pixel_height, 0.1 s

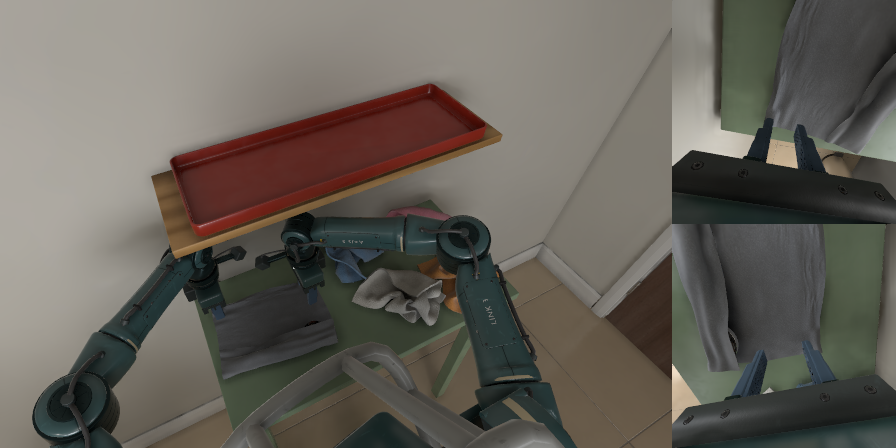R -76 783 495, 0 100 0, -45 1 89, 50. L -279 788 452, 0 100 -1, 44 0 -90, 30. Base. Camera 836, -1 75 67, 100 1 0

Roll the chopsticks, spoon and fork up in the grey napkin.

R301279044501500501497 L216306047 B500500500
